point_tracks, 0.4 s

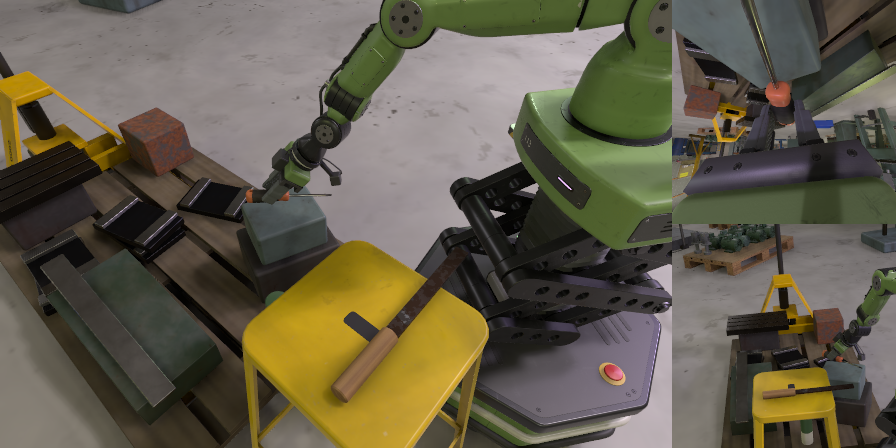R -150 -73 938, -63 51 59, 8 79 -61, 30. Camera 1056, -2 -71 -71
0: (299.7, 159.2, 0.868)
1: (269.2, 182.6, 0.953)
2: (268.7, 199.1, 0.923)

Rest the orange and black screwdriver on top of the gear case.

0: (300.1, 177.5, 0.910)
1: (271.1, 202.1, 0.988)
2: (270.6, 208.8, 0.976)
